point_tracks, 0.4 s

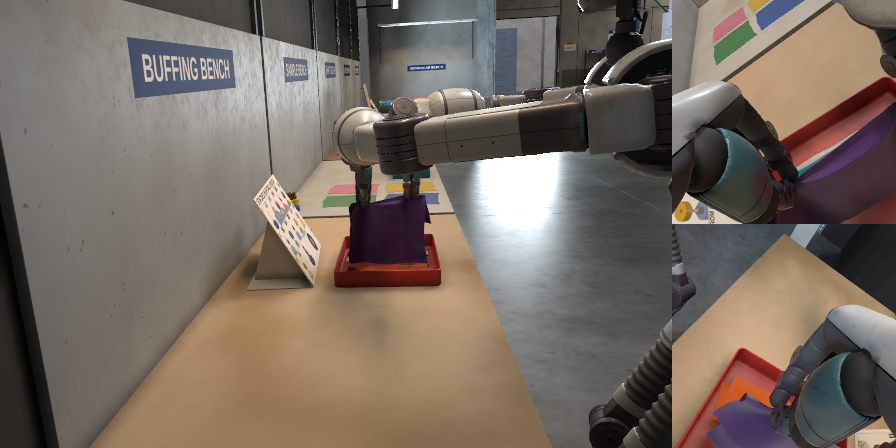R 228 -95 1790, 6 97 25, -9 25 -96, 0, tips 22 51 151, 30 69 154, 6 67 153. L 85 -69 1813, 5 97 24, -10 24 -96, 0, tips 21 -52 152, 30 -70 154, 6 -67 152. Base. Camera 586, -5 -97 -24
0: (410.1, 151.1, 1.761)
1: (411.3, 190.5, 1.800)
2: (411.5, 191.8, 1.781)
3: (0.022, 0.051, 0.151)
4: (0.030, 0.069, 0.154)
5: (0.006, 0.067, 0.153)
10: (361.5, 160.8, 1.784)
11: (362.8, 200.9, 1.803)
12: (363.1, 199.6, 1.822)
13: (0.021, -0.052, 0.152)
14: (0.030, -0.070, 0.154)
15: (0.006, -0.067, 0.152)
base: (0.000, 0.000, 0.000)

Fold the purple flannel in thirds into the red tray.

0: (410.1, 154.0, 1.762)
1: (411.3, 193.3, 1.802)
2: (411.5, 194.6, 1.782)
3: (0.024, 0.064, 0.147)
4: (0.029, 0.059, 0.151)
5: (0.006, 0.065, 0.152)
10: (361.4, 163.6, 1.786)
11: (362.7, 203.7, 1.805)
12: (363.0, 202.3, 1.824)
13: (0.023, -0.064, 0.147)
14: (0.029, -0.061, 0.151)
15: (0.006, -0.066, 0.152)
